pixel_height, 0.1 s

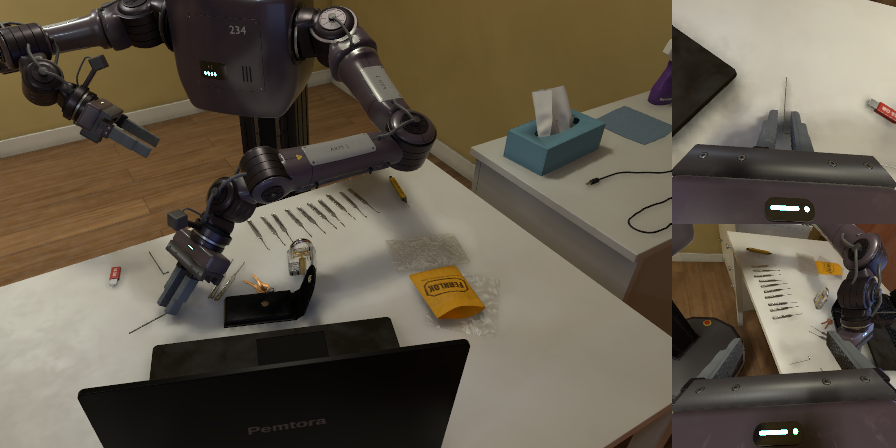R -357 541 976, 82 57 -7, 16 -34 -93, 110. L -286 706 717, -52 71 -47, -67 0 74, 16. Camera 725, 0 60 80, 100 0 0

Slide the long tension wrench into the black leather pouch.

R147144184500500500500 L169304016
